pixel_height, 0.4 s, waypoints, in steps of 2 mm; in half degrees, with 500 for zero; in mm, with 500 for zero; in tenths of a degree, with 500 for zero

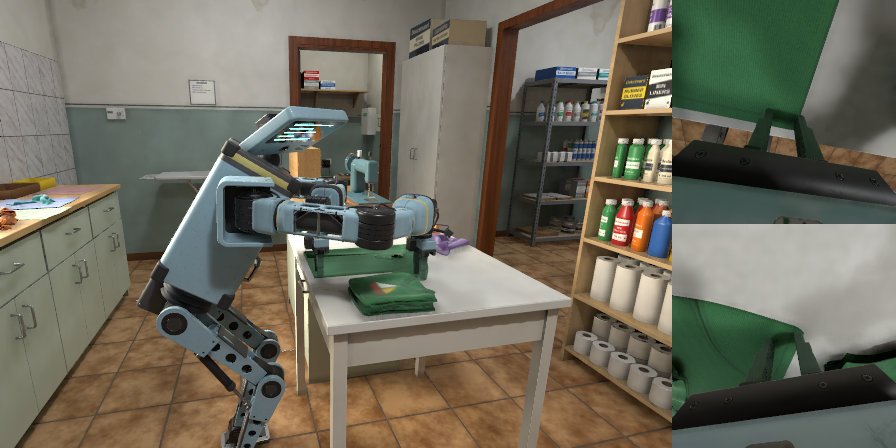R 272 450 1151, 0 100 0, 23 0 -97, 30. L -52 450 1164, 1 100 0, 23 0 -97, 30. Base. Camera 1291, 0 25 97, 100 -1 0

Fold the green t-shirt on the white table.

R418273417500500500500 L318270418500500500500 B500500500
